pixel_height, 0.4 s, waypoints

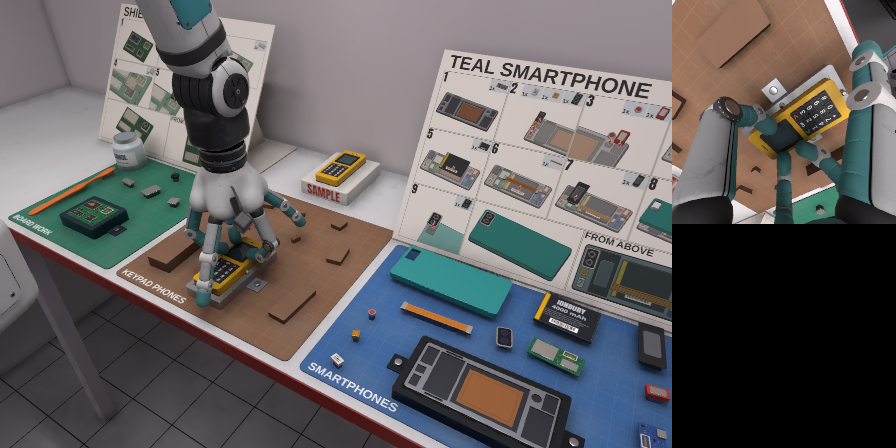R -149 444 552, 0 100 0, -84 0 55, 32, tips 0 -26 133, 104 -34 137, 13 18 132, -14 19 132, -104 -34 136. Camera 472, -1 58 81, 100 1 0

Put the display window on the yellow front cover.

R238252027500500500510t500497500i509497492m504505500r497504500l491497492
